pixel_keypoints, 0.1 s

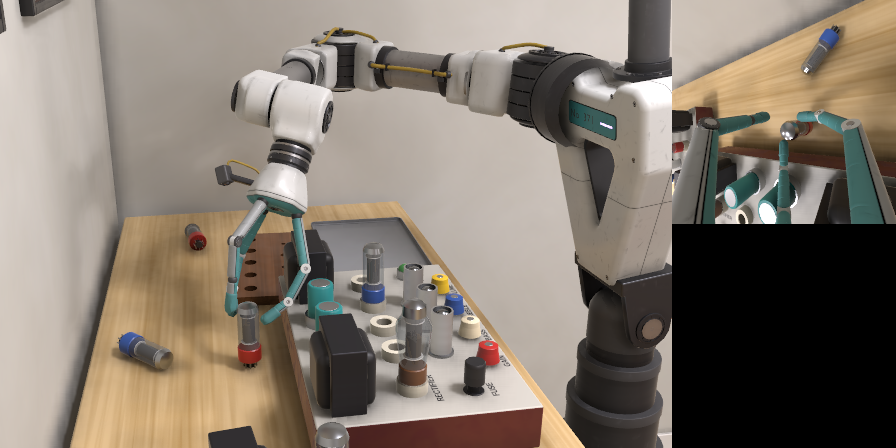R -124 115 1085, -27 95 -18, 41 28 87, 48, tips 0 -31 200, 26 14 200, -27 15 200. Base. Camera 570, -1 -94 -34

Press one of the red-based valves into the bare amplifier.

R431499497396621502420631499t500502500i500500500m501500500 B500500500
